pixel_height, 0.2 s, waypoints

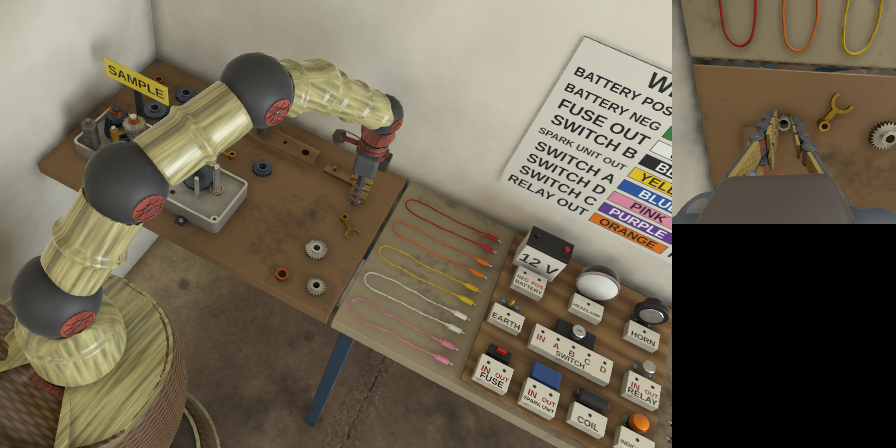R 240 1140 897, 0 100 0, -35 0 -94, 20. Base. Camera 1169, 13 81 57, 99 -16 0

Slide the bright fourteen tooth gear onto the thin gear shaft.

R356191039500500500480 B500500500
